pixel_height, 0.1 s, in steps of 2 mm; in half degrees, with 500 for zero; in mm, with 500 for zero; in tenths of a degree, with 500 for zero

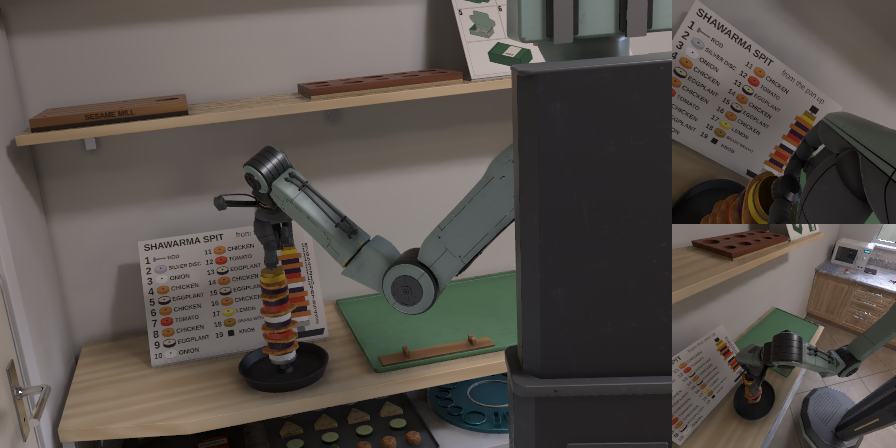R -178 486 1423, 1 100 0, -6 0 100, 14, tips 23 33 129, 23 79 131, 8 54 76, -14 52 67. Base. Camera 1617, -3 28 96, 100 9 0

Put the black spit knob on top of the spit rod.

R272264565501465497502t500497501i500501500m500500500r500500500 B500500500
